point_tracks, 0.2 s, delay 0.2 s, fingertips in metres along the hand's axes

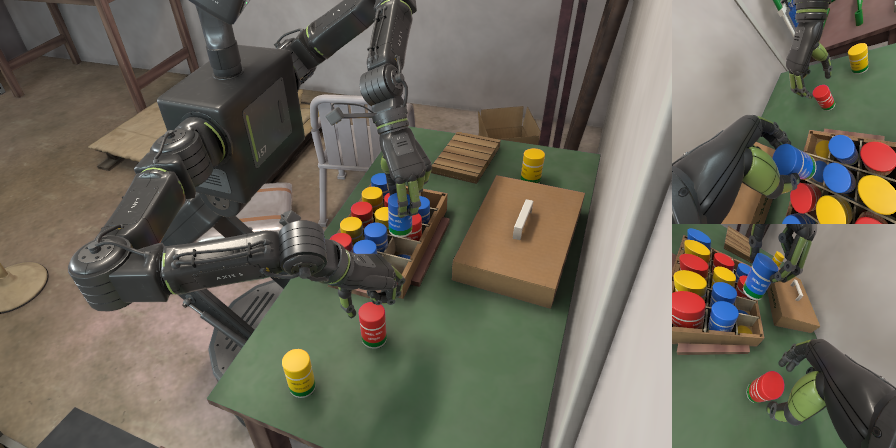R 59 135 940, 11 76 65, 89 -37 28, 56, tips 15 11 124, 24 82 125, 7 82 125, -10 40 66, -22 39 60. L 123 -41 1042, 10 75 65, -32 -59 74, 40, tips 15 -18 124, 24 -72 125, 6 -73 126, -10 -43 56, -22 -42 51. Base. Camera 821, -10 -76 -65
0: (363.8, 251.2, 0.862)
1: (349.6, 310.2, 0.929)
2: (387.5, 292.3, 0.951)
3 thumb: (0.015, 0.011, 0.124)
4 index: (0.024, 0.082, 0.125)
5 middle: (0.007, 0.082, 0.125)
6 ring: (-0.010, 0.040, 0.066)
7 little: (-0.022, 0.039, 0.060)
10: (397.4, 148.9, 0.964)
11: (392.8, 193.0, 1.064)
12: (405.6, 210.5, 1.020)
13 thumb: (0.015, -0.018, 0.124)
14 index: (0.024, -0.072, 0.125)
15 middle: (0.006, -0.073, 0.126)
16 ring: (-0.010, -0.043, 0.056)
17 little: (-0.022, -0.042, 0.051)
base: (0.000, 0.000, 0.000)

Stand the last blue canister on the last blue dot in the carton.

0: (363.8, 251.0, 0.863)
1: (349.7, 310.0, 0.929)
2: (387.5, 292.2, 0.951)
6 ring: (-0.010, 0.041, 0.065)
7 little: (-0.021, 0.039, 0.059)
10: (397.4, 152.5, 0.966)
11: (394.5, 198.4, 1.061)
12: (404.1, 211.6, 1.027)
13 thumb: (0.016, -0.035, 0.121)
14 index: (0.023, -0.063, 0.123)
15 middle: (0.006, -0.064, 0.123)
16 ring: (-0.010, -0.043, 0.055)
17 little: (-0.021, -0.042, 0.051)
